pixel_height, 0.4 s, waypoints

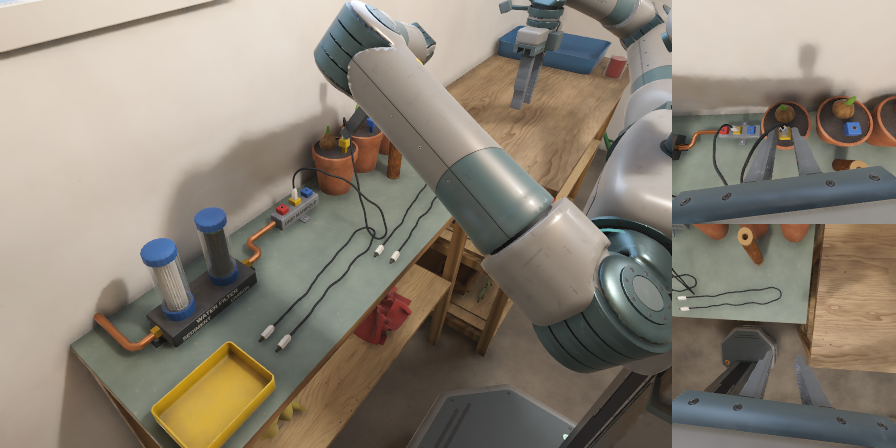R 443 429 957, 1 100 -6, 69 3 73, 40. L 37 502 949, -47 85 24, 51 3 86, 28. Base. Camera 691, 0 65 76, 100 0 0

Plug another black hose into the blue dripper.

R482136192479536497500 L368117249500500500508 B499500500
